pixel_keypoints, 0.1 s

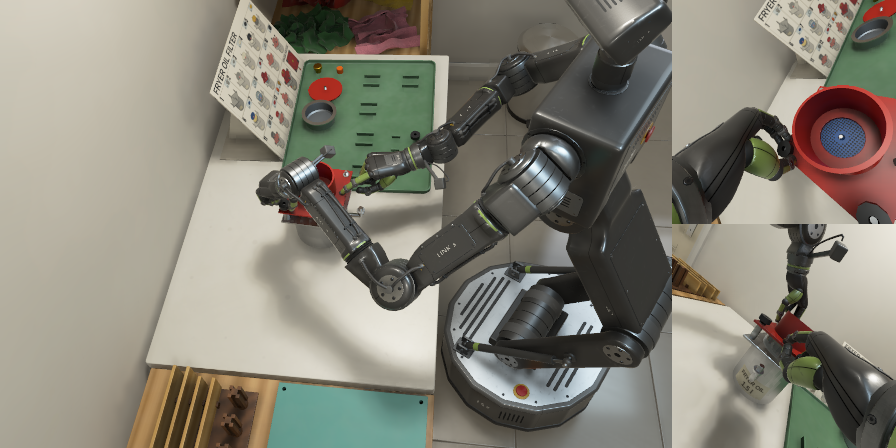R 68 -77 1526, -49 58 65, -86 -17 -49, 0, tips 33 78 94, 29 110 121, 6 40 64, -10 38 58, -22 38 55. L -120 -49 1468, 10 57 81, 72 52 -46, 23, tips 16 -30 124, 23 -68 125, 6 -70 125, -10 -40 64, -21 -39 58. Base. Camera 2087, -9 -57 -82

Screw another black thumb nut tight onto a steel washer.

R553407502530455502523452503t501500500i499490503m500499500r500500501l500500500 L440419500457470503441465497t499502500i500503500m500499500r500500502l500500502 B500500500
